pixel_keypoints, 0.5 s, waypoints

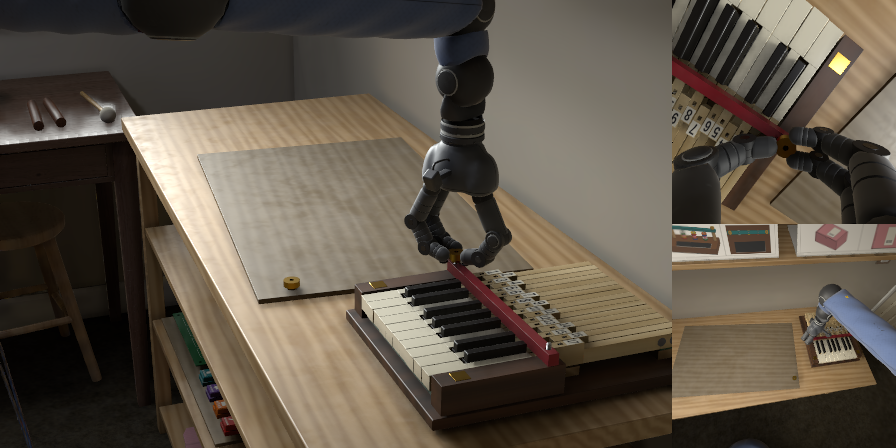R 171 51 1578, 0 93 37, -76 -24 60, 10, tips 0 -19 159, 15 15 159, -15 14 160. Base. Camera 714, -1 -93 -37

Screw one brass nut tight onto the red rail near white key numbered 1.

R621434500617557500616549500t500510496i500492496m500494497 B500500500
